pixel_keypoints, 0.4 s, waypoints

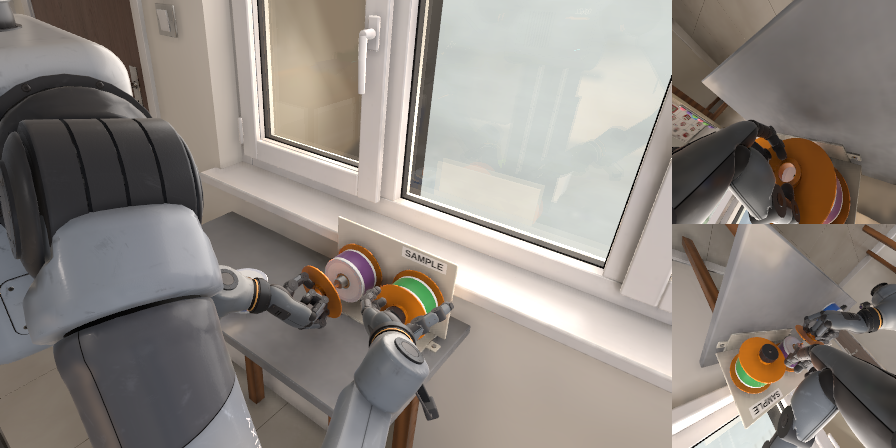R 130 142 800, 64 -37 67, -68 14 72, 96, tips 17 -20 118, 30 112 119, 6 114 120, -19 113 117. L -32 141 966, 62 -35 70, -59 -79 13, 19, tips 17 -21 108, 26 -69 110, 6 -45 63, -14 -43 57. Camera 684, 2 -87 -49

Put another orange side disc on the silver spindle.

R534681500t500500500i500500500m500501500r500500500 L445649505484598500491612502t501494498i499507497m500500500r500500500
